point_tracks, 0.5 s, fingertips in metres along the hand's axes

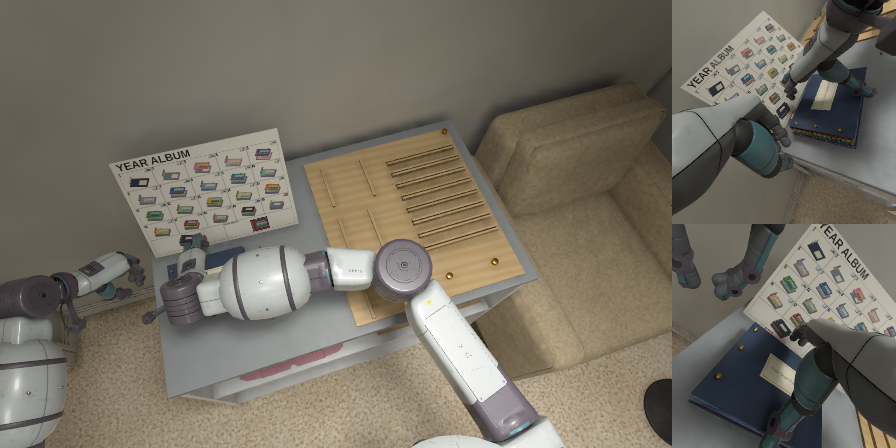R -340 142 1064, 10 37 92, -31 -87 38, 119, tips 22 -38 136, 30 150 139, 6 152 140. L -511 154 1001, 1 44 90, -46 80 -38, 13, tips 21 -41 153, 30 -75 154, 6 -75 154. Base. Camera 1080, 0 -44 -90
0: (186.5, 264.2, 0.953)
1: (211.8, 301.4, 1.037)
2: (201.8, 253.2, 1.091)
3 thumb: (0.022, -0.038, 0.136)
4 index: (0.030, 0.150, 0.139)
5 middle: (0.006, 0.152, 0.140)
10: (104.7, 268.8, 0.893)
11: (125.6, 290.5, 0.994)
12: (134.4, 279.1, 1.007)
13 thumb: (0.021, -0.041, 0.153)
14 index: (0.030, -0.075, 0.154)
15 middle: (0.006, -0.075, 0.154)
base: (0.000, 0.000, 0.000)

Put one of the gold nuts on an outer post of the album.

0: (180.6, 258.0, 0.917)
1: (207.3, 297.1, 1.001)
2: (197.1, 247.4, 1.054)
3 thumb: (0.022, -0.036, 0.139)
4 index: (0.030, 0.150, 0.140)
10: (104.6, 268.8, 0.893)
11: (125.5, 290.6, 0.994)
12: (134.5, 279.0, 1.007)
13 thumb: (0.021, -0.041, 0.154)
14 index: (0.030, -0.074, 0.154)
15 middle: (0.006, -0.074, 0.154)
